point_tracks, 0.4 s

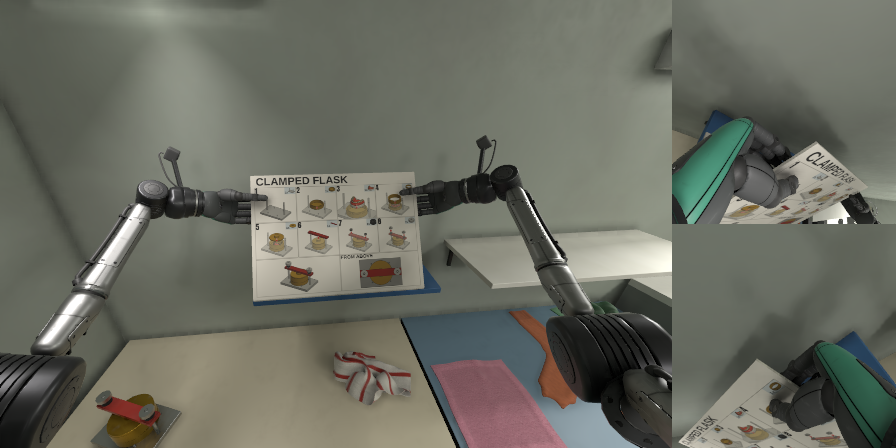R 178 -78 633, -99 6 11, 11 9 99, 7, tips 15 31 124, 21 53 126, 4 52 126, -13 52 122, -28 56 110. L -180 -61 599, 99 -5 10, 9 -11 -99, 10, tips 15 -30 124, 21 -55 126, 4 -54 125, -12 -58 121, -27 -55 109. Base. Head -6 25. Camera 1543, 0 -91 -42
0: (450.4, 189.7, 0.620)
1: (403.7, 192.1, 0.620)
2: (402.0, 194.3, 0.647)
3: (0.015, 0.031, 0.124)
4: (0.021, 0.053, 0.126)
5: (0.004, 0.052, 0.126)
6: (-0.013, 0.052, 0.122)
7: (-0.028, 0.056, 0.110)
10: (212.2, 200.5, 0.587)
11: (261.3, 197.3, 0.584)
12: (263.7, 199.7, 0.613)
13: (0.015, -0.030, 0.124)
14: (0.021, -0.055, 0.126)
15: (0.004, -0.054, 0.125)
16: (-0.012, -0.058, 0.121)
17: (-0.027, -0.055, 0.109)
base: (0.000, 0.000, 0.000)
head: (-0.107, 0.428)

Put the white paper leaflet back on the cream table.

0: (450.3, 189.8, 0.621)
1: (403.4, 192.4, 0.624)
2: (402.1, 194.1, 0.644)
3: (0.019, 0.066, 0.109)
4: (0.020, 0.036, 0.117)
5: (0.005, 0.043, 0.120)
6: (-0.012, 0.047, 0.121)
7: (-0.027, 0.049, 0.109)
10: (212.3, 200.6, 0.587)
11: (261.8, 197.8, 0.589)
12: (263.4, 199.4, 0.609)
13: (0.016, -0.042, 0.121)
14: (0.021, -0.047, 0.122)
15: (0.004, -0.049, 0.124)
16: (-0.012, -0.051, 0.121)
17: (-0.027, -0.053, 0.109)
